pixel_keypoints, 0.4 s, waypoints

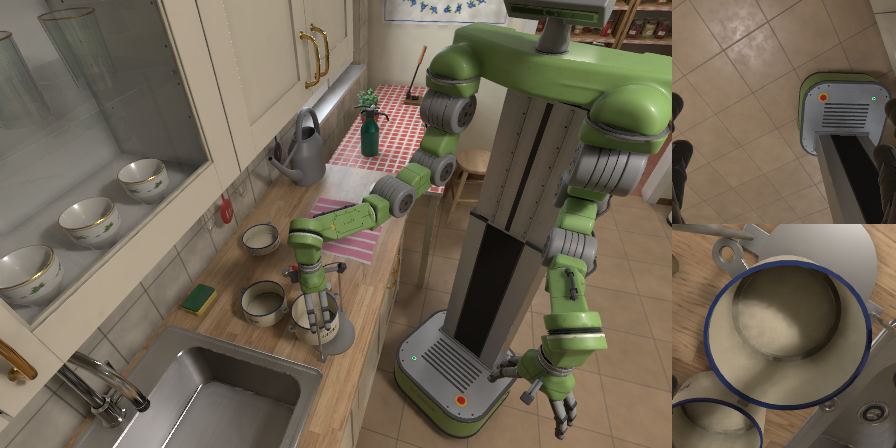R -57 215 1010, 5 75 66, 21 64 -74, 126, tips 19 -85 141, 18 84 141, -18 84 141, -18 -84 141. L 404 365 772, 5 75 66, -64 -48 60, 126, tips 18 74 147, 18 -74 147, -18 -74 147, -18 74 147. Base. Camera 940, -5 -75 -66

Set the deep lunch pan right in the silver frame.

R474588525474598522482662525t500500500i500500500m500500500r500500500 L709716500 B500500500
